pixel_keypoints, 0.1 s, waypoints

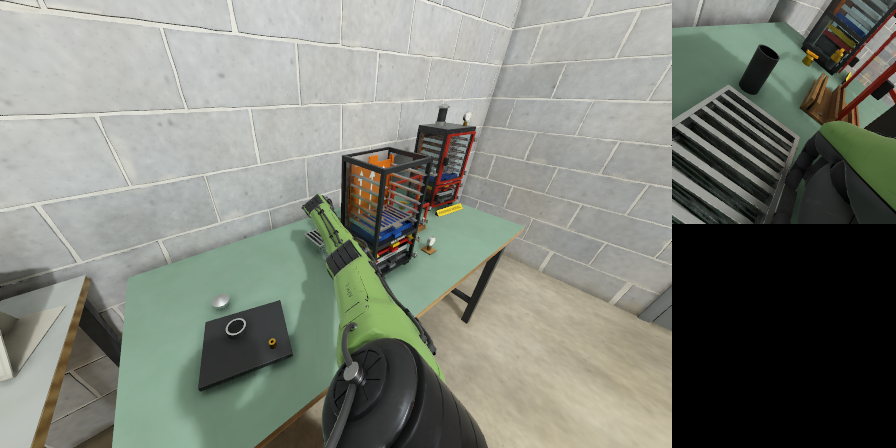R 12 71 905, 2 86 51, 78 -33 54, 14, tips 17 26 107, 17 66 108, 7 44 66, -10 38 58. Base. Head -65 31. Camera 1277, 0 -86 -52

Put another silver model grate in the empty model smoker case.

R502474492500515497504513488t501516493i503482490m500500501r500500500 B500500500 E501500
